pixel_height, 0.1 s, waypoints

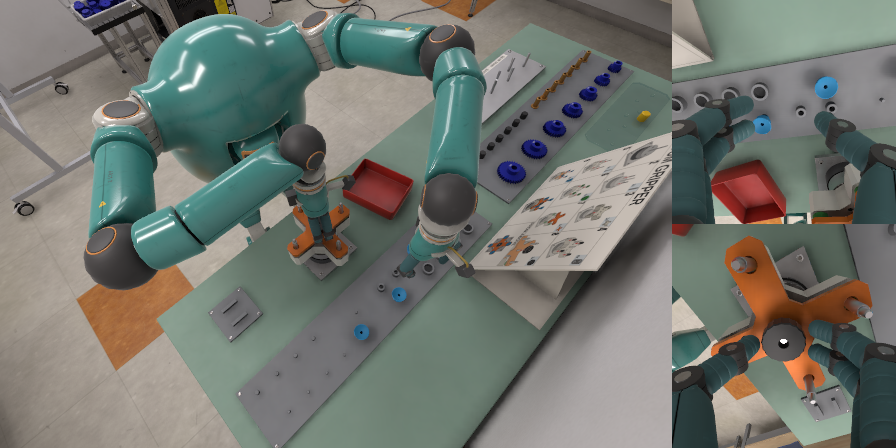R -72 627 362, 0 100 1, 33 1 -95, 41, tips 0 -30 146, 12 29 147, -12 29 147. L 145 625 263, 5 100 3, -86 6 -51, 51, tips 0 35 145, 12 -34 147, -12 -33 146. Base. Camera 756, -4 87 50, 100 5 0

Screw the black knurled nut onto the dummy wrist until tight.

R317222129500421500501t500500500i500500500m500500500 L424262132500501499501t500500500i500499500m500500500 B500500500
